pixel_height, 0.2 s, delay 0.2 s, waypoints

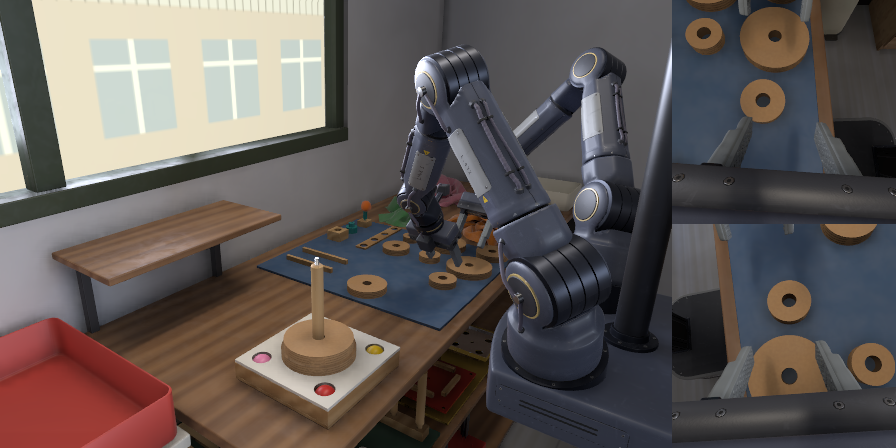R 344 486 1239, -39 82 -42, -73 0 69, 63. L 254 480 1113, 39 82 41, 73 0 -69, 64. Base. Camera 591, 0 34 94, 100 0 0

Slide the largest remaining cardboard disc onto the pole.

R480246063500500500500 L453260068500500500500 B501501500
